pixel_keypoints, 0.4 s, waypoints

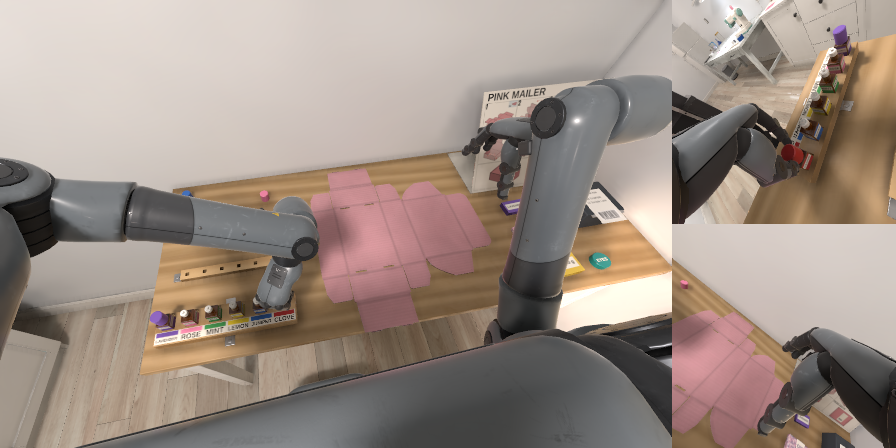R 291 -105 540, 0 56 83, -21 -81 54, 96, tips 17 -13 122, 29 106 123, 6 107 125, -18 107 121. L -126 165 641, 6 49 87, 43 -80 42, 13, tips 19 -26 124, 25 -65 126, 6 -45 63, -14 -42 56. Base. Camera 712, 0 -56 -83

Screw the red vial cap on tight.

R683336501 L419564478437578488432605478t498507500i501492499m500501506r500501505 B500500500
